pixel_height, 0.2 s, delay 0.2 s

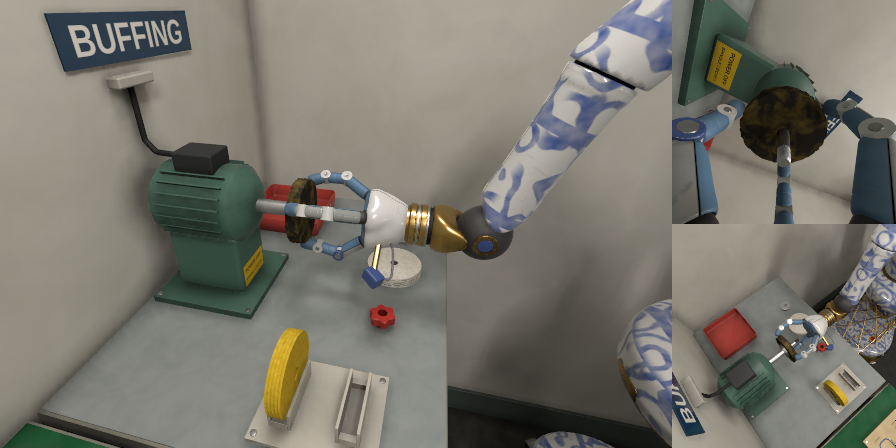R -43 267 490, -97 0 25, 0 -100 0, 97, tips 0 -57 147, 49 28 147, -49 28 147. Base. Camera 427, 0 51 86, 100 0 0

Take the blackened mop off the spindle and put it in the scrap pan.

R311211160500500500480t500524497i468482493m533482493 B500500500
